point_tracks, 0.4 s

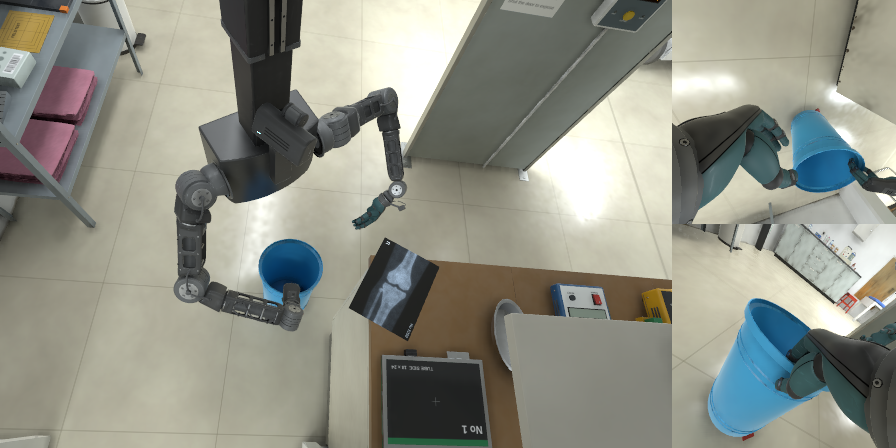R -196 293 1613, -14 33 93, 4 -94 34, 0, tips 16 42 124, 22 53 125, 3 56 126, -13 60 120. L 94 -1 1696, -85 46 -26, 5 -41 -91, 39, tips 15 -19 124, 21 -73 126, 4 -73 125, -12 -74 122. Base. Camera 1910, 15 -41 -90
0: (287.7, 290.2, 1.501)
1: (286.4, 297.8, 1.609)
2: (286.8, 292.9, 1.616)
3: (0.016, 0.042, 0.124)
4: (0.022, 0.053, 0.125)
5: (0.003, 0.056, 0.126)
6: (-0.013, 0.060, 0.120)
10: (380.2, 209.9, 1.727)
11: (357.8, 219.8, 1.669)
12: (356.4, 225.4, 1.723)
13: (0.015, -0.019, 0.124)
14: (0.021, -0.073, 0.126)
15: (0.004, -0.073, 0.125)
16: (-0.012, -0.074, 0.122)
base: (0.000, 0.000, 0.000)

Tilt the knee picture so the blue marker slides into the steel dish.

0: (288.0, 288.8, 1.491)
1: (286.8, 296.6, 1.600)
2: (287.2, 291.5, 1.607)
3: (0.018, 0.067, 0.111)
4: (0.020, 0.037, 0.118)
5: (0.004, 0.047, 0.120)
6: (-0.013, 0.059, 0.120)
10: (380.4, 210.1, 1.726)
11: (358.0, 219.9, 1.669)
12: (356.5, 225.6, 1.723)
16: (-0.013, -0.075, 0.121)
